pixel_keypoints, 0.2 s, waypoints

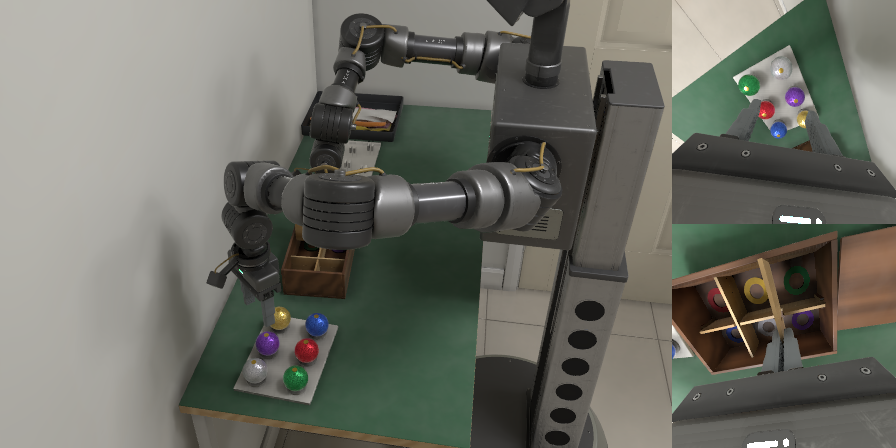R -11 13 1676, 4 80 60, 14 -60 79, 3. L -147 161 1349, 3 79 61, -58 -48 66, 63. Base. Camera 1120, -4 -79 -61

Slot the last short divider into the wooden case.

R492447502493513504495506501
